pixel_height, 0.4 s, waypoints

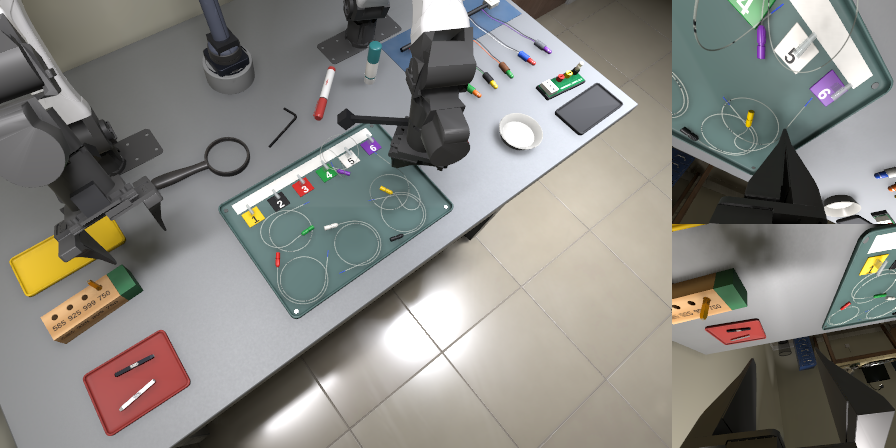R -247 562 225, 43 77 -47, 76 -3 65, 75. L 148 667 431, 13 99 -4, 35 -1 94, 0. Camera 700, 5 91 41, 100 -6 0

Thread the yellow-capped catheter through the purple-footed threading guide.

R135239138 L395160034499523500500
